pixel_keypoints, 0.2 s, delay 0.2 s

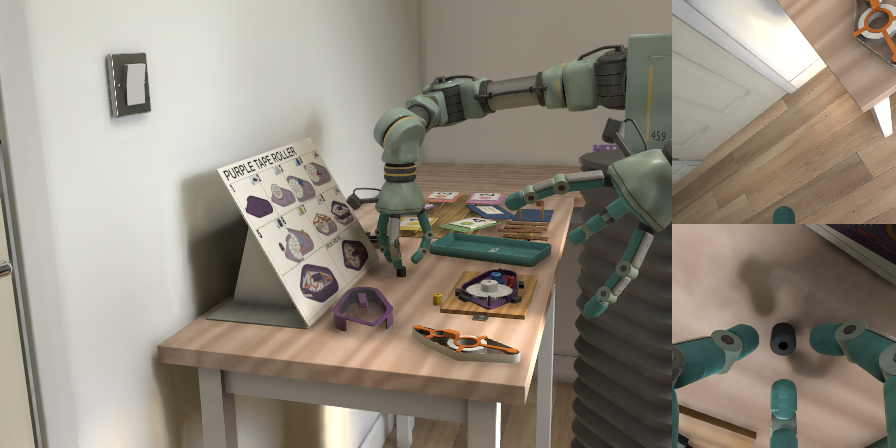R 124 64 1472, 3 97 23, 33 -23 92, 37, tips 0 -26 146, 23 13 146, -23 13 146. L 262 26 887, -68 57 46, 48 -14 87, 142, tips 0 82 147, 71 -41 147, -71 -41 147. Base. Camera 441, -4 -97 -23

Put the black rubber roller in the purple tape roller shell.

R563470502561566506566556498t500507500i493496500m505497500 L815439500 B500500500
